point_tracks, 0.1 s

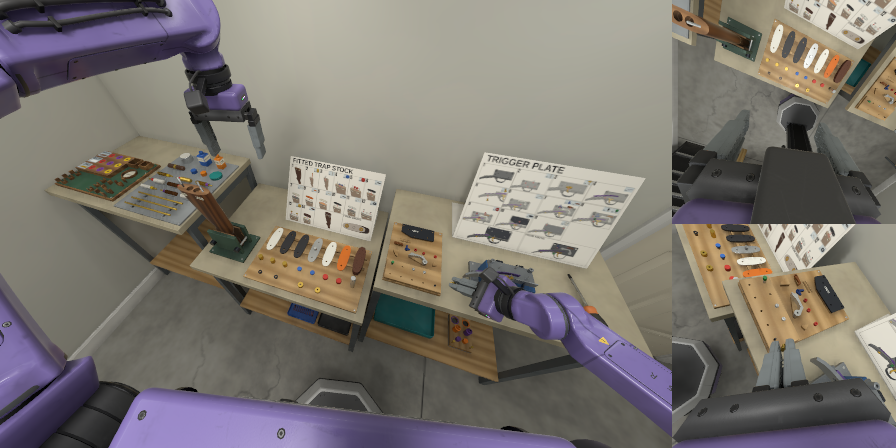R 329 164 610, -34 -2 94, 54 -82 18, 8. L -215 -162 491, 0 64 77, 100 7 -6, 94. Base. Camera 1528, 0 -64 -77
0: (502.1, 298.4, 0.497)
1: (453.9, 288.0, 0.608)
2: (458.5, 279.1, 0.613)
10: (213.7, 88.0, 0.399)
11: (261.9, 150.0, 0.488)
12: (211.3, 147.3, 0.495)
base: (0.000, 0.000, 0.000)

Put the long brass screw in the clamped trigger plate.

0: (512.2, 316.3, 0.493)
1: (463.8, 290.6, 0.603)
2: (468.9, 285.2, 0.604)
10: (213.7, 88.1, 0.399)
11: (261.9, 150.0, 0.488)
12: (211.3, 147.3, 0.495)
